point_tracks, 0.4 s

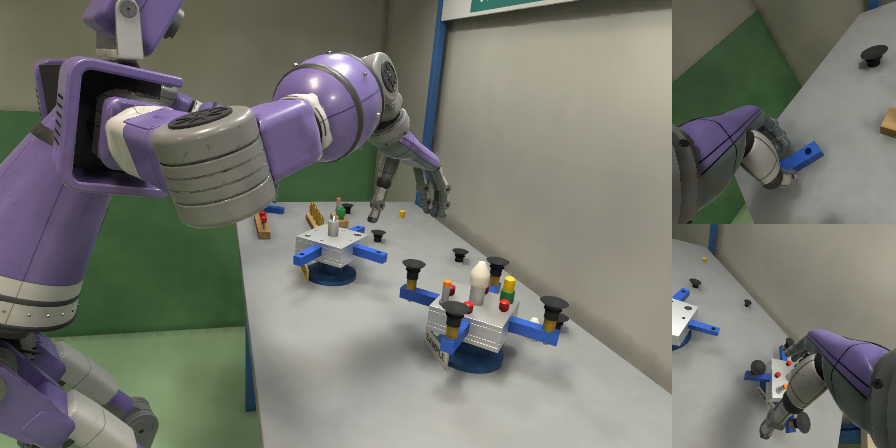R 107 -20 790, -6 95 31, 84 -12 53, 96, tips 15 -12 123, 21 106 124, 4 106 125, -13 107 122. L -215 -75 1591, -6 95 31, -24 28 -93, 35, tips 15 -21 124, 23 -72 125, 6 -72 125, -10 -40 66. Base. Camera 468, 6 -95 -31
0: (410.3, 135.1, 0.753)
1: (373.2, 214.5, 0.759)
2: (428.8, 206.8, 0.821)
3: (0.015, -0.012, 0.123)
4: (0.021, 0.106, 0.124)
5: (0.004, 0.106, 0.125)
6: (-0.013, 0.107, 0.122)
10: (269.0, 162.8, 1.554)
11: (265.1, 201.8, 1.565)
12: (271.3, 197.6, 1.616)
13: (0.015, -0.021, 0.124)
14: (0.023, -0.072, 0.125)
15: (0.006, -0.072, 0.125)
16: (-0.010, -0.040, 0.066)
base: (0.000, 0.000, 0.000)

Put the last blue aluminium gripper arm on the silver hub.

0: (410.2, 135.1, 0.753)
1: (373.1, 214.5, 0.759)
2: (428.8, 206.8, 0.821)
10: (268.7, 169.4, 1.557)
11: (264.9, 208.2, 1.569)
12: (271.2, 203.8, 1.620)
